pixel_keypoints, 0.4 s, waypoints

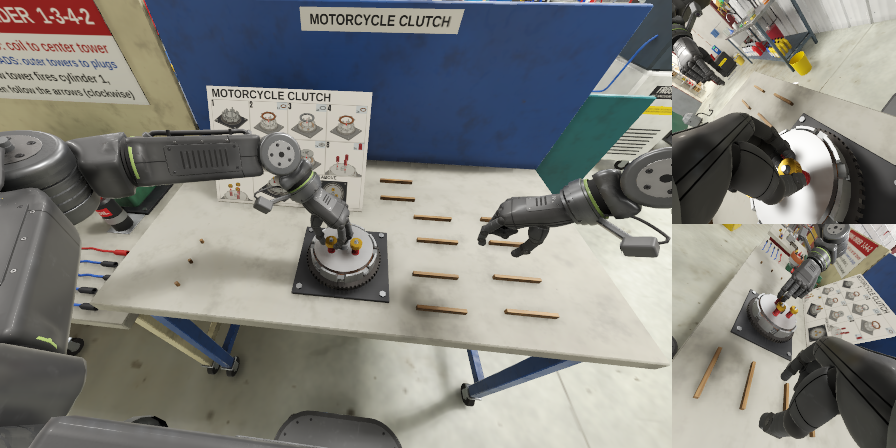R 288 39 443, 0 66 75, -90 -33 29, 27, tips 13 12 105, 12 66 105, 5 37 62, -8 34 55, -18 33 50. L -11 35 520, 0 67 75, -94 -25 23, 15, tips 18 -26 104, 20 -53 105, 4 -53 105, -8 -34 49, -18 -34 44. Base. Camera 509, 0 -66 -75

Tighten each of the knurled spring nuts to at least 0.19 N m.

R703456499678540498646524501t500500500i500500500m499500500r501500500l500499500 L493459499483519502504528497t499507500i500494500m500493500r500501503l500501502 B500500500
